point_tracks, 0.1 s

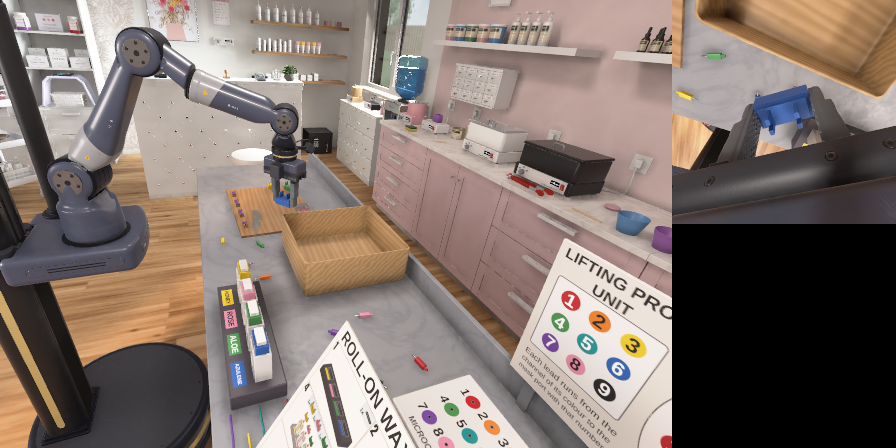R -144 -69 993, -7 87 48, 86 30 -42, 49. Base. Camera 645, 7 -88 -47
0: (283.9, 157.6, 0.936)
1: (274.3, 195.2, 1.008)
2: (293.9, 201.8, 0.979)
base: (0.000, 0.000, 0.000)

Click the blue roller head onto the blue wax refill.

0: (281.3, 162.5, 0.881)
1: (273.9, 202.4, 0.952)
2: (289.6, 209.1, 0.922)
